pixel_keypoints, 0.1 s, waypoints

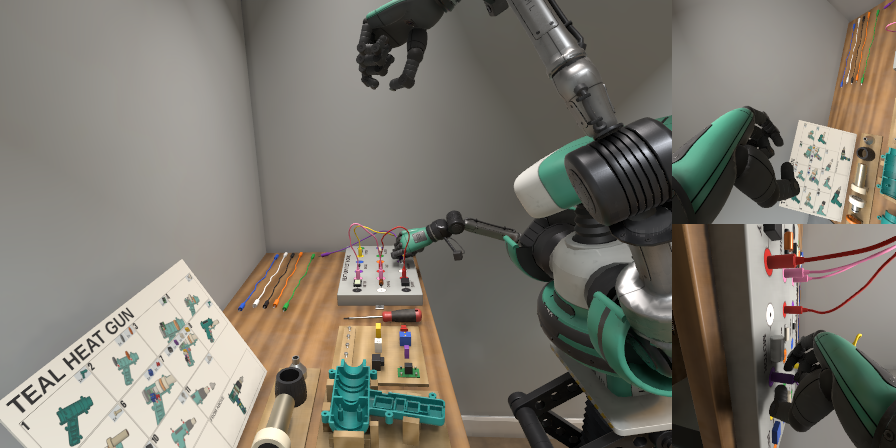R 219 112 1355, -31 50 81, -91 7 -40, 9, tips 17 29 107, 18 65 108, 6 43 72, -10 41 62, -22 40 57. L 66 -196 592, -31 95 9, 67 28 -69, 13, tips 17 -27 107, 17 -66 107, 6 -44 75, -10 -40 66, -21 -39 59. Base. Camera 536, -5 -96 -27

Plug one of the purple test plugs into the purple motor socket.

R582508485570533488559535485t500498499i499502500m500500502r500500504l500500502 L568181501553302498533300503t500501500i500500500m499500500r500500500l500500500 B500500500
